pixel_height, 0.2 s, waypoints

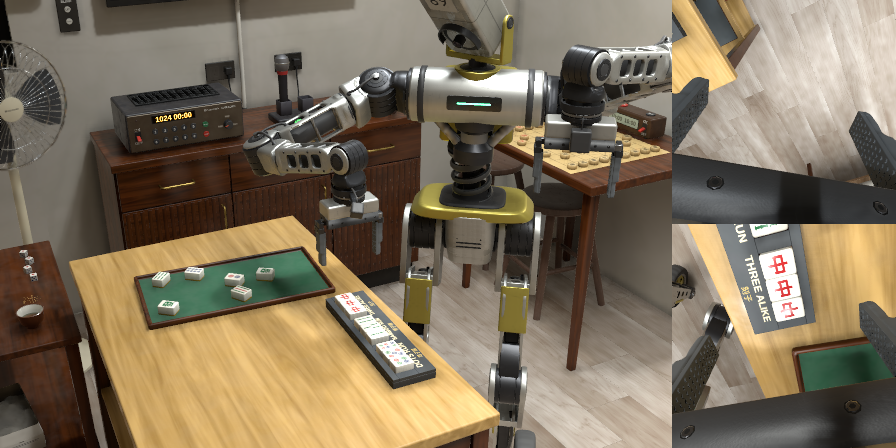R 12 749 1487, 0 100 0, -92 0 -39, 110. L 393 526 1278, 0 100 0, 98 0 -22, 110. Base. Camera 903, -1 42 91, 100 2 0

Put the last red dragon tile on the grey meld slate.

done
